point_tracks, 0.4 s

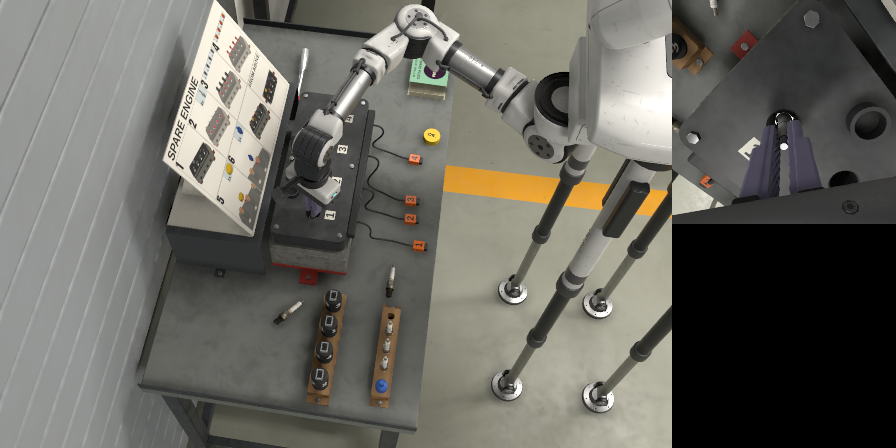R -50 -37 1731, -2 50 87, -77 -56 30, 9. Base. Camera 1681, 0 -48 -87
0: (311.8, 175.7, 1.627)
1: (317.2, 209.7, 1.727)
2: (307.0, 202.4, 1.736)
base: (0.000, 0.000, 0.000)

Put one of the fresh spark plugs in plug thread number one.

0: (312.1, 177.5, 1.632)
1: (321.2, 214.1, 1.729)
2: (303.6, 201.4, 1.744)
